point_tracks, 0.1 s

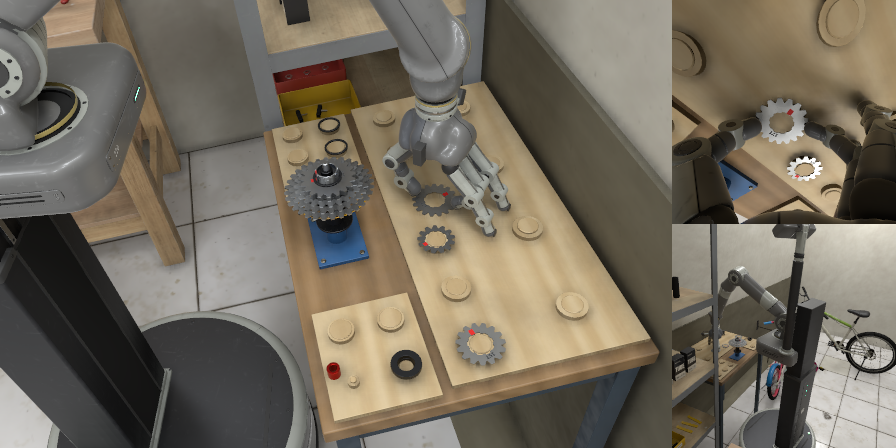R 165 -46 1044, 12 68 73, 85 31 -43, 54, tips 0 -41 165, 30 102 172, 0 37 166, -30 103 172. Base. Camera 1567, -11 -68 -73
0: (435.2, 138.3, 0.957)
1: (415.0, 188.5, 1.060)
2: (456.6, 201.7, 1.028)
3: (0.000, -0.041, 0.165)
4: (0.030, 0.102, 0.172)
5: (0.000, 0.037, 0.166)
6: (-0.030, 0.103, 0.172)
base: (0.000, 0.000, 0.000)

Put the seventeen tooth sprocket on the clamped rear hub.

0: (435.7, 136.5, 0.954)
1: (417.7, 187.5, 1.054)
2: (450.8, 198.7, 1.030)
3: (0.000, -0.035, 0.163)
4: (0.030, 0.096, 0.176)
5: (0.000, 0.029, 0.164)
6: (-0.030, 0.097, 0.175)
